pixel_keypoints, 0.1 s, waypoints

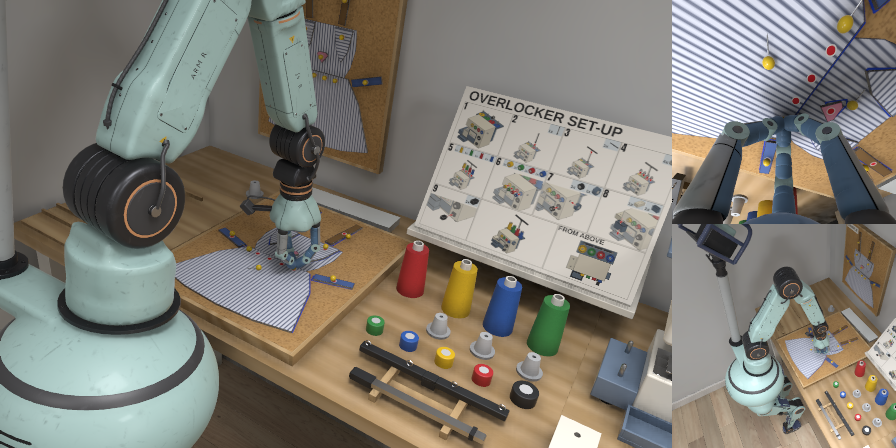R -82 73 1170, -6 86 51, 53 -41 75, 0, tips 0 -7 144, 6 3 145, -6 3 145. Base. Camera 668, 9 -87 -49

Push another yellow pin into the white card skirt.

R459474500455557499460550499t500497501i498499499m501499499 B500500500
